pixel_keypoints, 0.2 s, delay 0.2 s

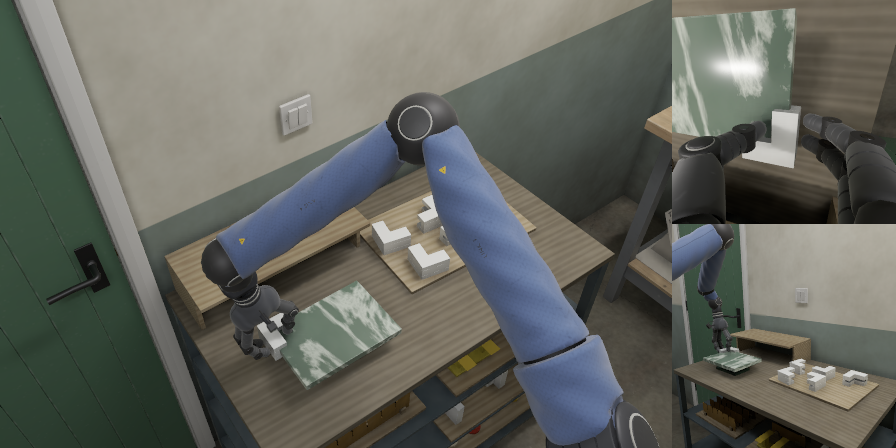R -141 256 1477, 23 61 76, -81 55 -20, 47, tips 0 -35 176, 15 34 178, -15 35 178. Base. Camera 1305, -4 -71 -71

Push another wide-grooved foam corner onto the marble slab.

R420623496450649497423678496t500495500i500504500m500504500 B500500500
